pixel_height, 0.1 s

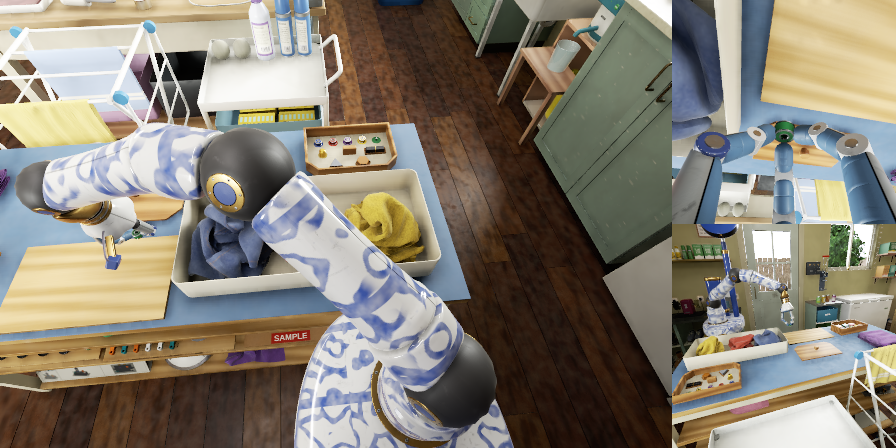R -426 598 371, -12 94 32, -97 -18 17, 13, tips 0 -17 146, 14 10 145, -7 4 142. Base. Camera 737, 0 84 54, 100 0 0

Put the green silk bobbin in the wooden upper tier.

R149208172500507499488t500507497i493491495m500499500 B500500500
